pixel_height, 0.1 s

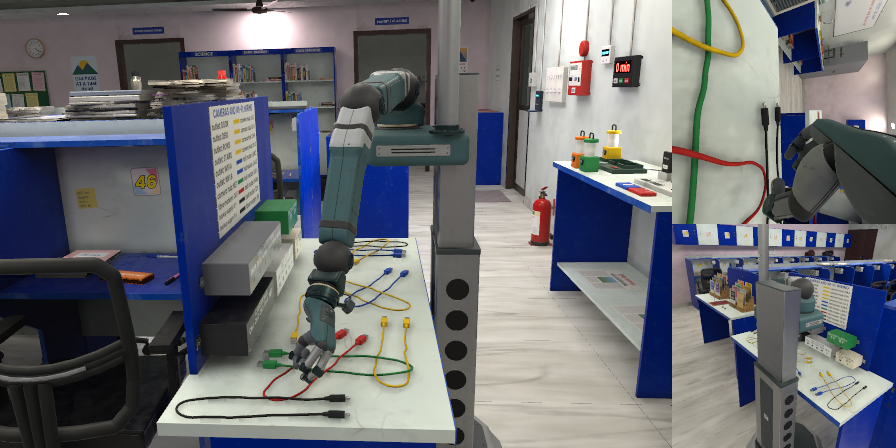R -86 506 902, -59 78 -21, 34 0 -94, 19, tips 17 23 106, 17 70 108, 6 44 74. Base. Camera 546, -1 24 97, 100 3 0

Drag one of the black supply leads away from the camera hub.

R296377034500500500494t501504500i501495500m500500500 B500500500
